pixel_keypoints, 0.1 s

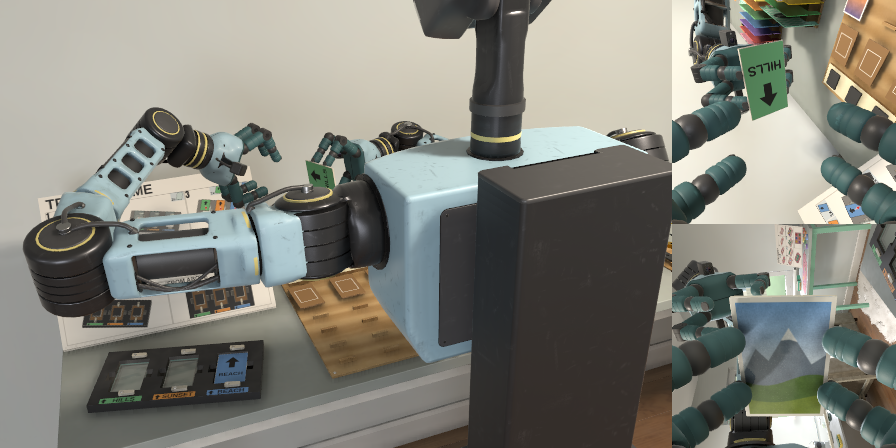R -32 -87 1224, -79 36 -50, 15 90 41, 39, tips 19 -28 113, 19 28 113, -19 28 113, -19 -27 113. L -116 -89 1137, 71 20 67, -37 92 13, 45, tips 19 30 114, 19 -31 115, -19 -31 114, -19 31 115. Base. Camera 726, -5 -90 -42

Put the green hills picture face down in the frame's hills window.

R515386502469366493466402482t500502499i500496499m500496499r500503499 L395361521447399523454350520t500499500i500501500m500501500r500500500 B500500500
